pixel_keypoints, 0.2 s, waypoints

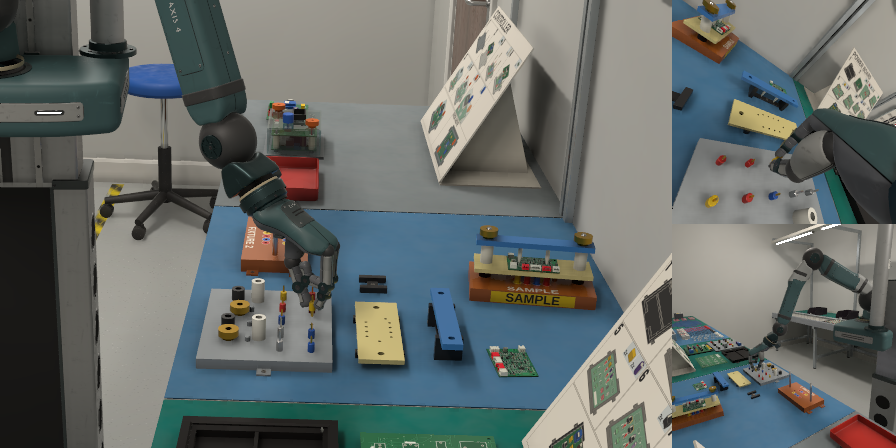R -31 99 1486, 2 94 33, 86 15 -49, 0, tips 15 37 124, 17 56 125, 6 44 70. Base. Camera 679, 4 -93 -36

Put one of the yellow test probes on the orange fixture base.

R466404535462528534475530536t501511497i502490496m500500495 B500500500
